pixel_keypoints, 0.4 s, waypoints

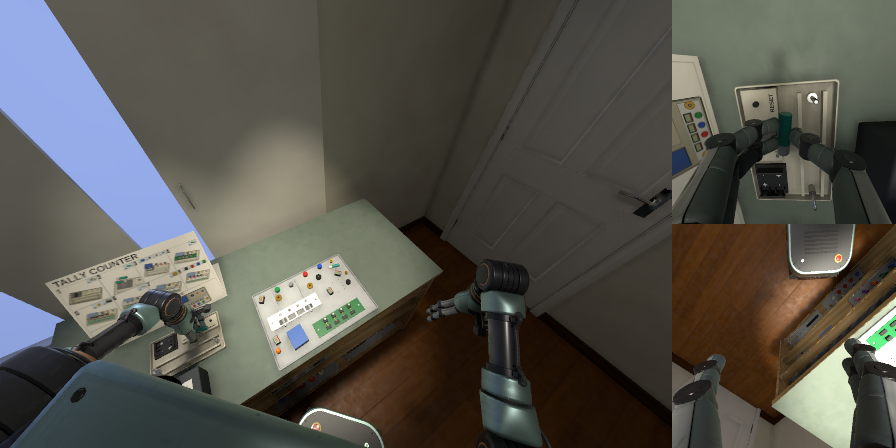R 347 275 639, 0 70 72, -97 -17 16, 126, tips 0 -75 146, 12 74 147, -12 74 147. L -473 364 774, -3 65 76, 40 71 -58, 8, tips 0 13 145, 12 -12 146, -12 -12 146. Base. Head 14 46. Camera 1664, 0 -69 -72

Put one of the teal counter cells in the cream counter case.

R638614500 L304649477326668486326660477t500486494i500511496m500511496 B500500500
